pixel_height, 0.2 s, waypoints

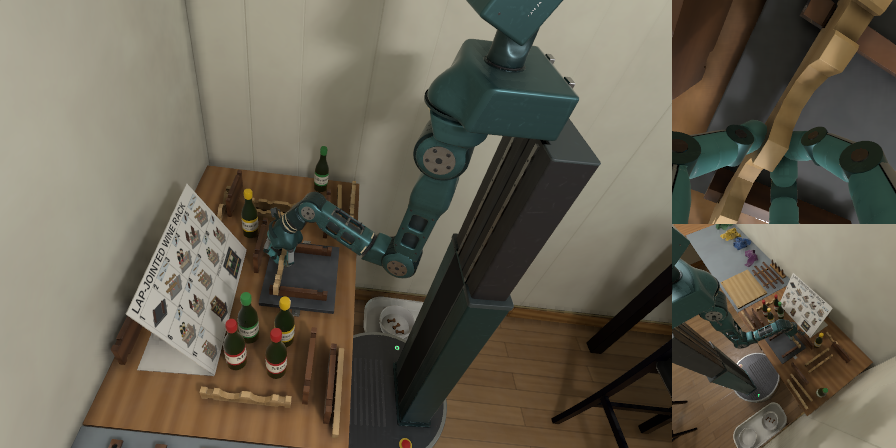R -59 959 786, 0 100 0, 100 0 -8, 5, tips 0 -21 152, 5 3 150, -5 3 150. Base. Camera 1026, 7 71 70, 100 -10 0

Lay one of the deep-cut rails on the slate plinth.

R284260063500500500531t500535478i466480466m533481467
